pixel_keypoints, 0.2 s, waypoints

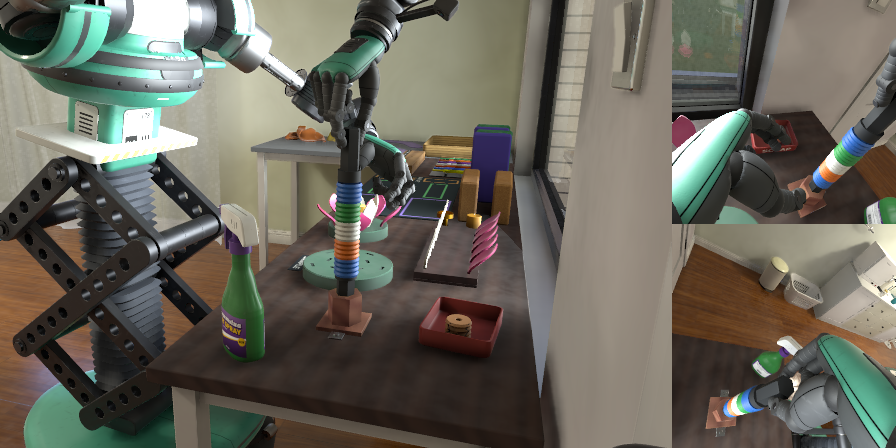R 18 -117 748, -2 96 27, -68 18 -71, 9, tips 16 30 124, 16 62 125, 7 45 62, -10 43 56, -22 41 51. L 53 -45 873, -32 78 -54, -92 -13 36, 55, tips 15 -12 124, 24 -81 125, 6 -82 126, -10 -40 66, -21 -39 60. Base. Camera 370, 2 -96 -28

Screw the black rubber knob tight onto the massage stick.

R515231500518368494506370505t504532486i506469485m500500500r500500500l501499501 L553377500511452499553460501t500500500i500500500m500500500r500500500l500500500 B500500500
